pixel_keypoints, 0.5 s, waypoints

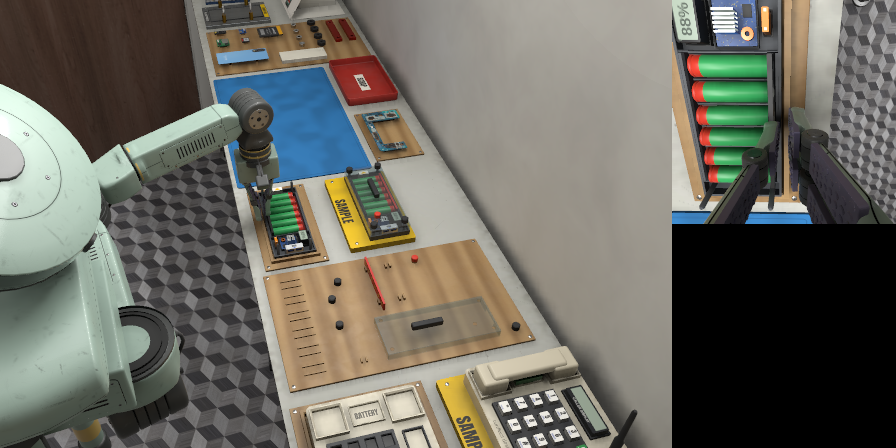R -160 -35 1419, 1 74 67, -97 17 -17, 8. Base. Camera 1783, 0 -75 -67

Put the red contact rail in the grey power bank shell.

R430391470442459471426463470 B500500500
